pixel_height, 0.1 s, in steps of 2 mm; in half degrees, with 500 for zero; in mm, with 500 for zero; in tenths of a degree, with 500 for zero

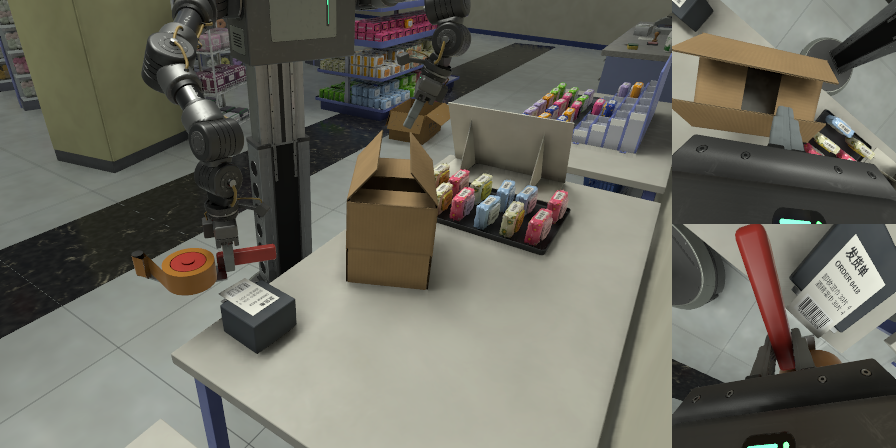R -238 595 873, 0 100 0, 28 0 -96, 22. L 180 352 1125, -37 92 6, 17 0 99, 0. Base. Camera 1494, 0 49 87, 100 0 0

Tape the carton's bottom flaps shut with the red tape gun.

R239244473502506476478 L406120572504478494540 B500500500
